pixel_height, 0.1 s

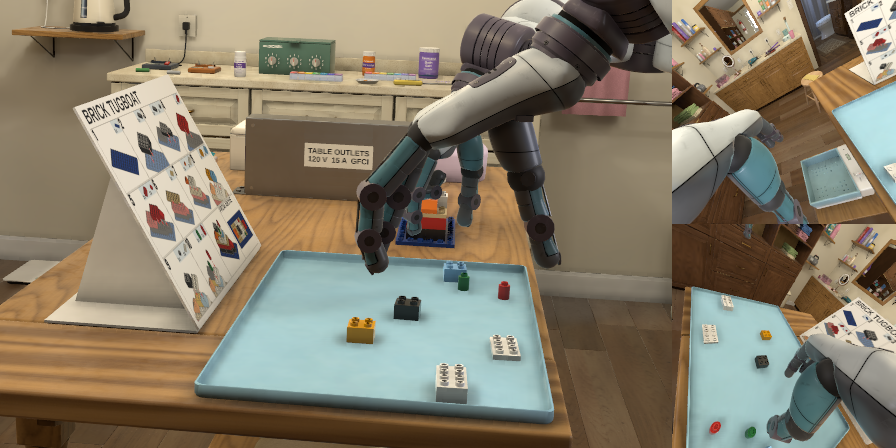R 152 327 1471, 0 100 0, -78 0 -62, 47, tips 22 12 153, 22 104 154, 9 54 93. L 112 224 896, 0 100 0, 100 0 7, 119, tips 22 14 152, 30 -130 154, 6 -130 154. Base. Camera 438, 1 23 97, 100 -4 0

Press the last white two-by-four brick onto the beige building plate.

R441227109499487500499t500500500i500500500m500500500 L461246215500500500500 B500500500
